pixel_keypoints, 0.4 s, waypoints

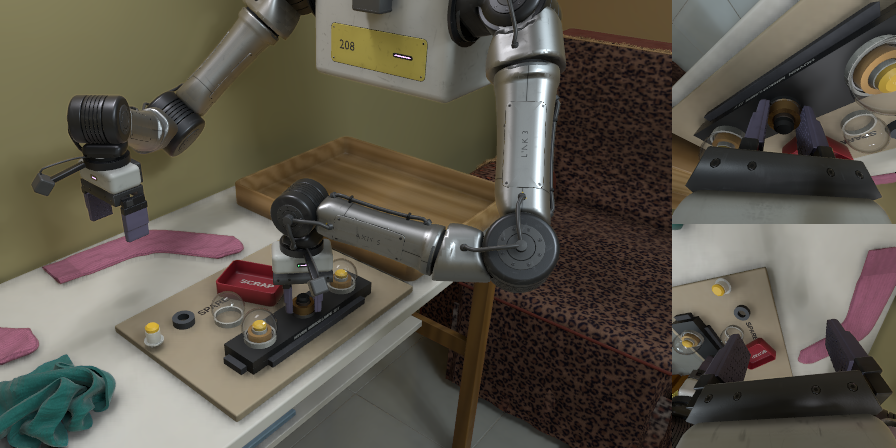R -355 -5 1041, -1 88 48, -76 -32 57, 94. L -55 127 1060, -1 88 48, -99 4 -9, 35. Base. Camera 683, 1 -88 -48

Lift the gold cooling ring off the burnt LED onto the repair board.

R271392500 L465516498457600515477619481 B500500500
